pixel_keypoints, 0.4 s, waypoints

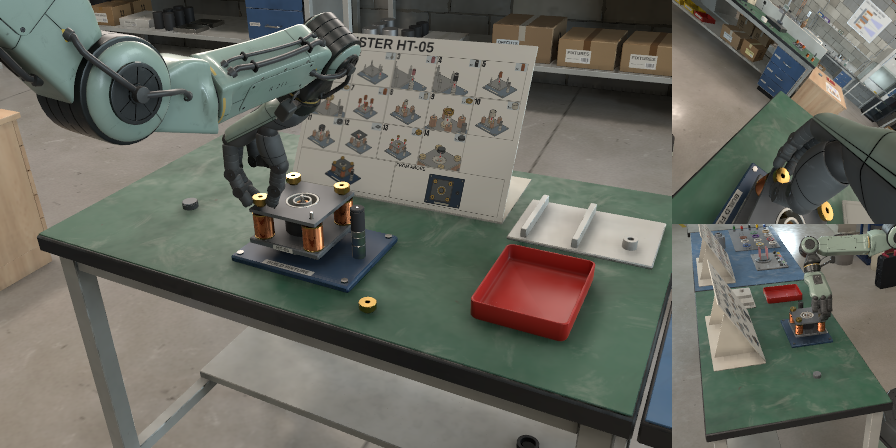R -116 -45 1054, 5 88 47, -88 -18 44, 20, tips 19 36 149, 31 74 150, 8 76 150, -13 49 79. Base. Camera 565, -5 -88 -47

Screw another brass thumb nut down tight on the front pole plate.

R414345499426459500421452499t502518495i499493497m500491496r500500494 B500500500
